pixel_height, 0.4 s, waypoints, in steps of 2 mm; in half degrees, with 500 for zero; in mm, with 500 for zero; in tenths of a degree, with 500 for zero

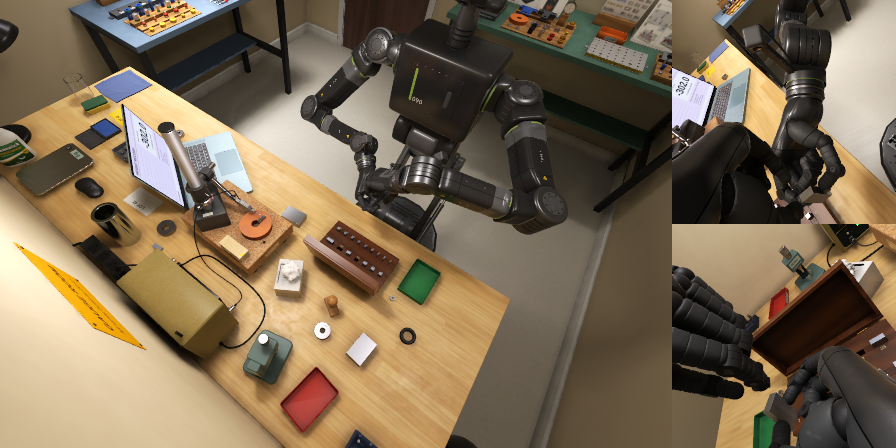R 176 770 556, 68 20 -71, -73 30 -61, 8, tips 16 30 107, 18 61 109, 7 45 67, -10 42 59, -22 41 54. L 163 715 554, 2 100 1, 67 -1 -74, 10, tips 15 -29 124, 15 -64 125, 6 -44 74, -10 -40 66, -22 -39 59. Base. Camera 1712, 4 84 54, 100 -4 0

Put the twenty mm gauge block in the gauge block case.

R382206471500500500496t500501499i501496498m500500500r500500500l500500500 L381200485498499501499t500499500i500501500m500500500r500500500l501500499 B500500500
